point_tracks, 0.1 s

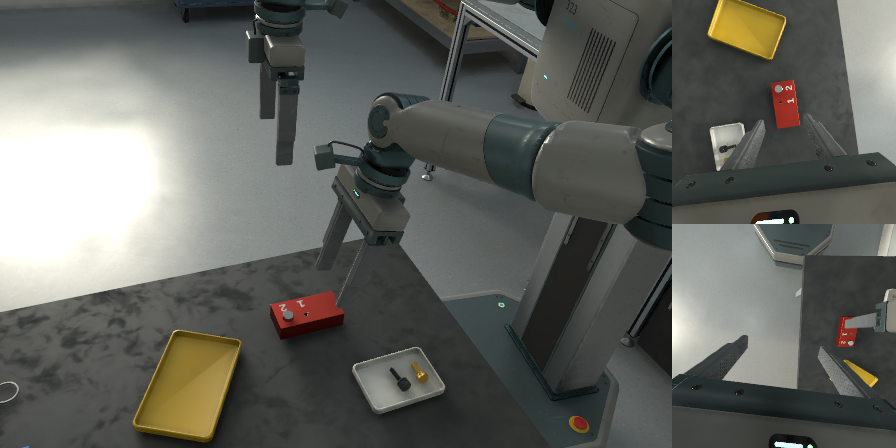R -95 -142 943, -10 78 62, 26 62 -74, 128. L -1 82 878, -32 80 51, -38 -60 71, 70. Camera 1485, 10 -78 -62
0: (277.2, 59.0, 0.869)
1: (265.8, 109.1, 0.998)
2: (283.9, 157.5, 0.888)
10: (362.9, 212.7, 0.818)
11: (323.0, 259.7, 0.910)
12: (346.5, 300.9, 0.846)

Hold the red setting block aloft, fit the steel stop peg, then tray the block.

0: (277.4, 59.1, 0.868)
1: (265.9, 109.3, 0.997)
2: (284.0, 157.7, 0.888)
10: (360.8, 214.8, 0.825)
11: (320.6, 260.6, 0.917)
12: (343.9, 302.0, 0.855)
